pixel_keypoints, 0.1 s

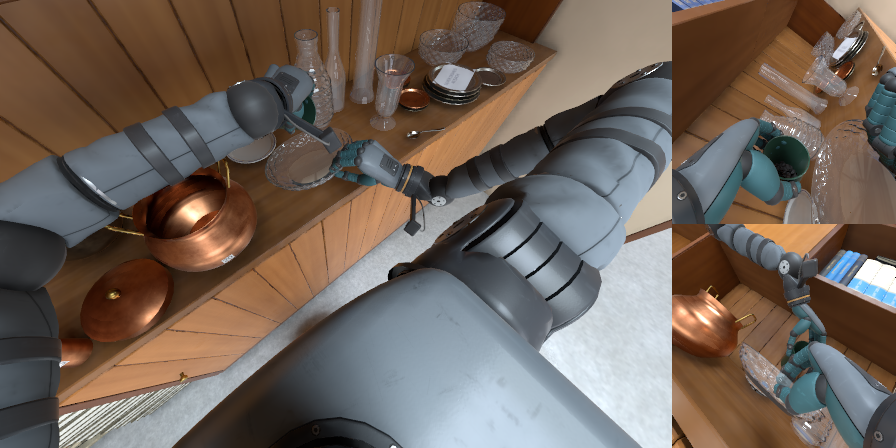R 3 -120 506, -76 -6 65, -53 -52 -67, 0, tips 18 41 122, 20 57 124, 7 51 124, -12 52 122, -28 54 109. L -80 -232 470, -16 -2 99, -37 93 -4, 59, tips 15 -11 124, 21 -85 125, 4 -86 125, -12 -83 122, -28 -82 109. Camera 1283, 0 -47 -88

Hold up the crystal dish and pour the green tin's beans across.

R548411499503424497498414497t496529484i500482492m498489494r500500500l500499500 L460281499455354500467313498t500466492i499517498m501512499r500506500
